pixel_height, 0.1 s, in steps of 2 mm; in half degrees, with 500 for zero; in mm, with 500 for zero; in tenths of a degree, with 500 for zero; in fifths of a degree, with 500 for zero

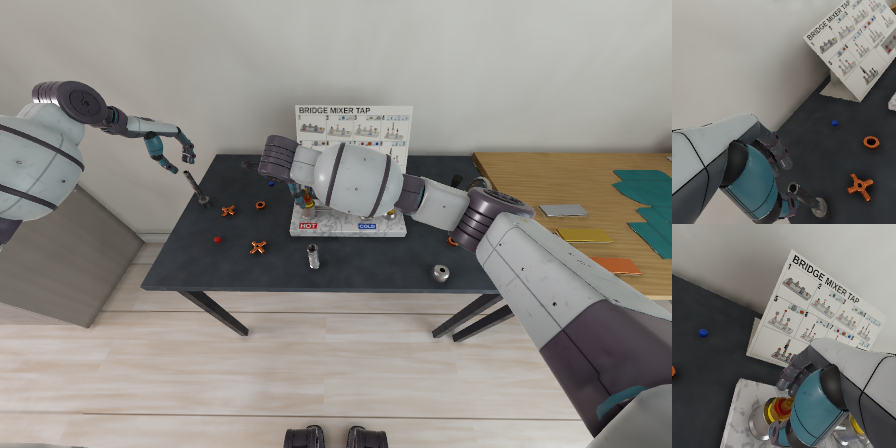R -95 512 519, 1 100 0, 35 0 94, 44, tips 21 25 153, 33 90 154, 9 90 154. L -491 433 589, 0 100 0, -38 0 -93, 34, tips 21 -31 153, 34 -85 155, 9 -85 154. Base. Head 1 52. Camera 1408, 0 78 62, 100 0 0

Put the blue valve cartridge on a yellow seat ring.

R305191458500500500499t500500500i500500500m500500500 L179162488500500500501t500500500i500501500m500501500 B500500500
